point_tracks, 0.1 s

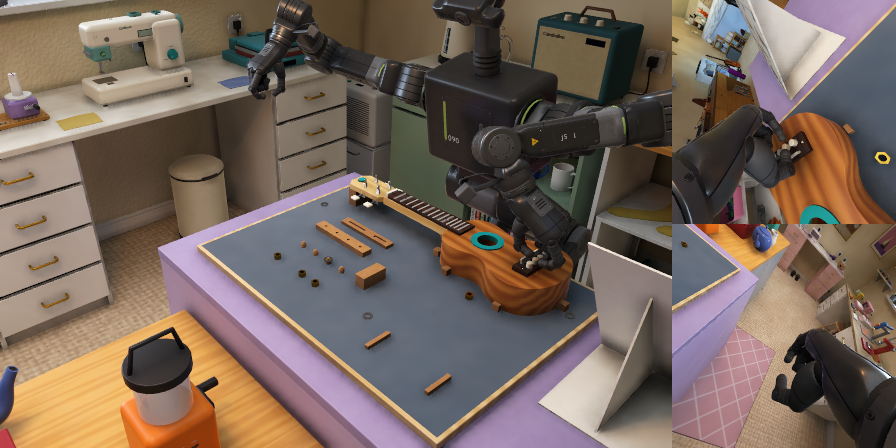R -171 -319 1542, 1 86 51, -76 33 -55, 10, tips 18 29 107, 18 65 107, 6 44 74, -10 40 66, -22 39 59. L 354 67 1061, 16 74 65, -64 -42 64, 7, tips 17 -31 106, 19 -60 109, 7 -46 62, -10 -43 56, -22 -42 50. Base. Camera 686, -1 -86 -51
0: (264.5, 50.6, 1.481)
1: (272.6, 96.7, 1.550)
2: (262.9, 99.2, 1.533)
3: (0.018, 0.029, 0.107)
4: (0.018, 0.065, 0.107)
5: (0.006, 0.044, 0.074)
6: (-0.010, 0.040, 0.066)
7: (-0.022, 0.039, 0.059)
10: (540.6, 209.8, 0.983)
11: (529.9, 257.9, 1.070)
12: (542.9, 264.9, 1.053)
13: (0.017, -0.031, 0.106)
14: (0.019, -0.060, 0.109)
15: (0.007, -0.046, 0.062)
16: (-0.010, -0.043, 0.056)
17: (-0.022, -0.042, 0.050)
base: (0.000, 0.000, 0.000)

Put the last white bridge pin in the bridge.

0: (264.5, 50.6, 1.481)
1: (272.7, 96.6, 1.550)
2: (262.8, 99.3, 1.533)
3: (0.018, 0.029, 0.106)
4: (0.017, 0.065, 0.107)
5: (0.006, 0.044, 0.073)
7: (-0.021, 0.039, 0.059)
10: (540.5, 207.7, 0.982)
11: (529.2, 255.7, 1.070)
12: (543.6, 263.5, 1.051)
13: (0.017, -0.028, 0.107)
14: (0.019, -0.059, 0.109)
